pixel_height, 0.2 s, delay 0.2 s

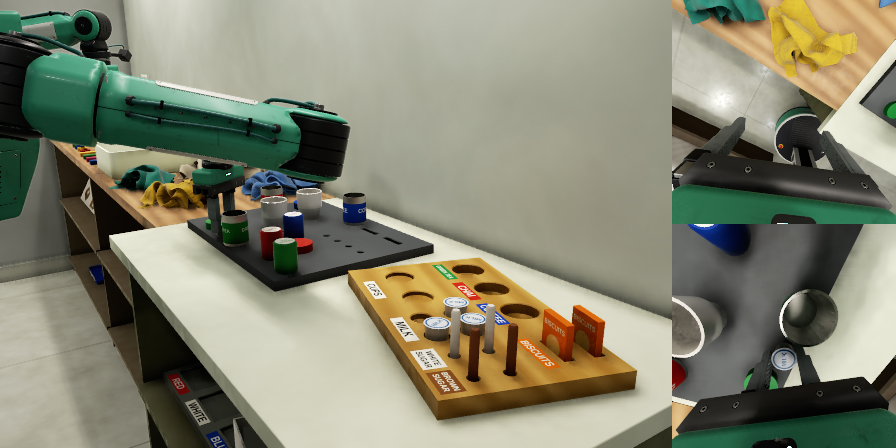R -241 335 1173, 1 100 0, -46 0 -89, 34. L -565 137 1443, 0 100 0, 79 0 -62, 110. Base. Camera 378, -1 28 96, 100 2 0

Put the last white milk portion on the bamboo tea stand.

R221218055500500500497 L102116241500500500500 B500500500
